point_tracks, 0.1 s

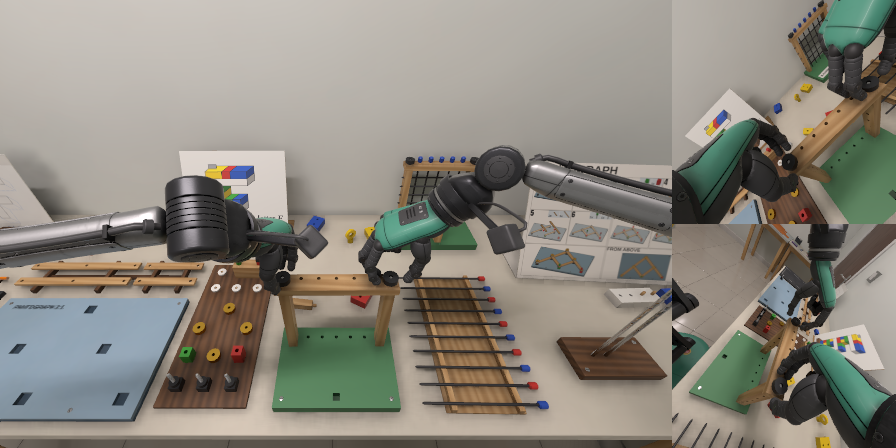R 92 84 461, 0 76 65, -100 -6 8, 35, tips 15 22 124, 24 72 126, 7 72 125, -10 41 63, -22 39 58. L -89 83 458, 0 77 64, -20 63 -75, 35, tips 15 -22 124, 24 -71 125, 6 -71 125, -10 -41 64, -22 -40 58. Base. Head 0 35. Camera 1354, 0 -77 -64
0: (402.6, 217.2, 0.383)
1: (408.8, 275.6, 0.459)
2: (374.6, 273.1, 0.463)
3: (0.015, 0.022, 0.124)
4: (0.024, 0.072, 0.126)
5: (0.007, 0.072, 0.125)
6: (-0.010, 0.041, 0.063)
7: (-0.022, 0.039, 0.058)
10: (268.4, 215.9, 0.381)
11: (273.6, 287.4, 0.438)
12: (285.5, 261.7, 0.479)
13: (0.015, -0.022, 0.124)
14: (0.024, -0.071, 0.125)
15: (0.006, -0.071, 0.125)
16: (-0.010, -0.041, 0.064)
17: (-0.022, -0.040, 0.058)
base: (0.000, 0.000, 0.000)
head: (0.000, 0.618)

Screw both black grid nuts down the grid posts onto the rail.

0: (402.0, 217.3, 0.384)
1: (406.3, 270.3, 0.468)
2: (375.3, 278.0, 0.456)
3: (0.015, 0.021, 0.124)
6: (-0.010, 0.041, 0.065)
7: (-0.022, 0.040, 0.059)
10: (269.4, 216.5, 0.383)
11: (280.6, 287.8, 0.439)
12: (279.4, 262.0, 0.481)
14: (0.024, -0.072, 0.125)
16: (-0.010, -0.041, 0.066)
17: (-0.022, -0.039, 0.059)
